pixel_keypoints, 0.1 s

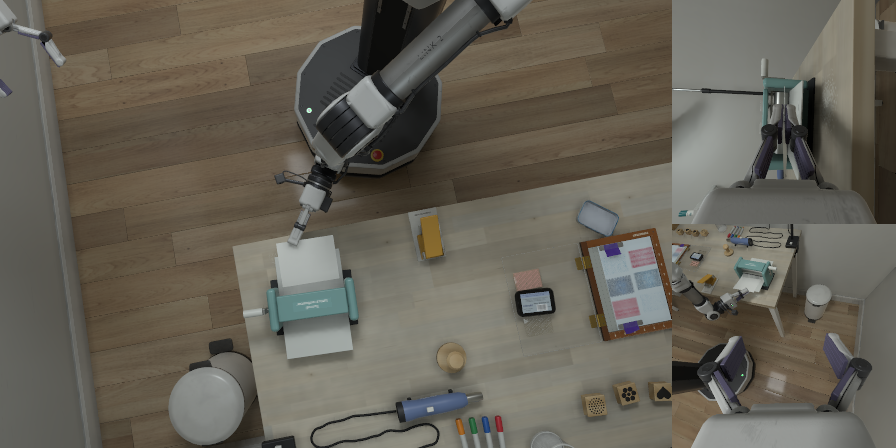R -513 -245 824, 41 73 55, -88 48 2, 96. L -101 36 1173, -41 91 -1, -2 0 100, 1. Camera 1246, 1 -10 -99

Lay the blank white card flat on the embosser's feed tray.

R147183500230260500172309500 L479459508458525505458525511
